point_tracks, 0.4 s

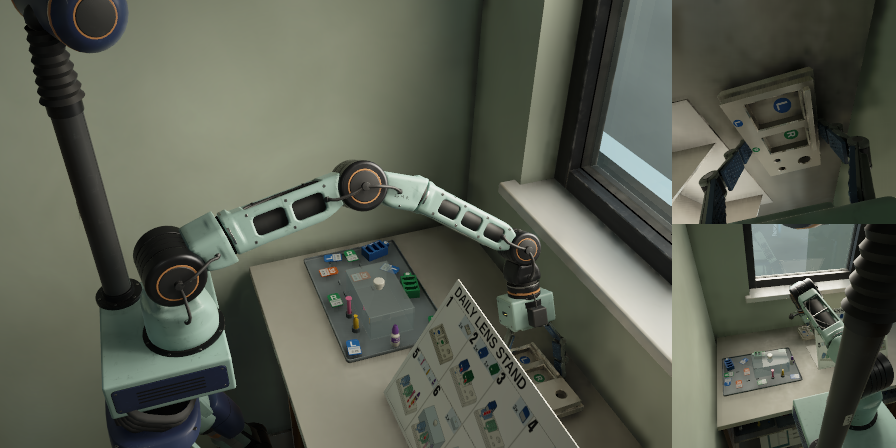R 405 315 1407, 17 97 20, 94 -22 25, 107. Base. Camera 1110, -4 -82 -58
0: (526.8, 322.0, 1.383)
1: (506.1, 385.8, 1.391)
2: (560.5, 368.8, 1.422)
base: (0.000, 0.000, 0.000)

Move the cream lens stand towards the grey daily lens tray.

0: (524.8, 317.0, 1.385)
1: (506.7, 380.1, 1.394)
2: (556.7, 364.4, 1.423)
